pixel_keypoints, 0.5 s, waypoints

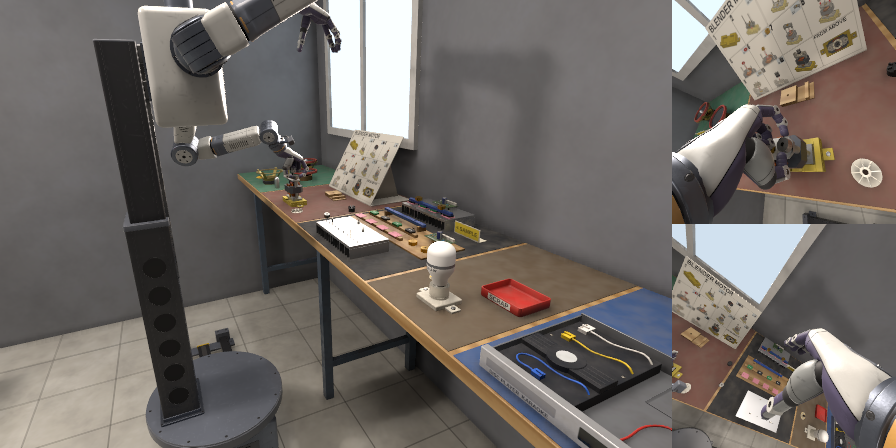R -59 -552 1240, 3 95 32, 91 -15 38, 96, tips 15 -12 123, 21 106 124, 4 106 125, -13 107 122, -28 104 102. L -165 -183 1603, 2 95 33, -68 25 -69, 10, tips 10 -30 106, 27 -65 108, 6 -44 70, -10 -41 62, -21 -41 55. Camera 1237, -3 -95 -31

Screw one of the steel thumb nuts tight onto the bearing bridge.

R479173500 L457387500457432502460431497t510492498i492511498m500500500r500500499l500500500
